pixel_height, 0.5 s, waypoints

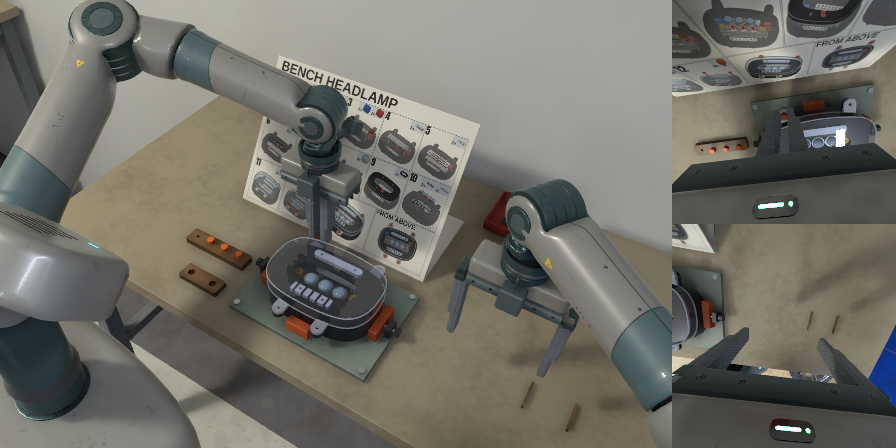R 248 724 497, 0 100 0, 85 0 -53, 128. L -15 768 758, 0 100 0, 84 0 -54, 12. Camera 840, 1 70 72, 100 -2 0

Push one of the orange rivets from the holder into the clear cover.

R496342117500500500499 L319239060500500500488
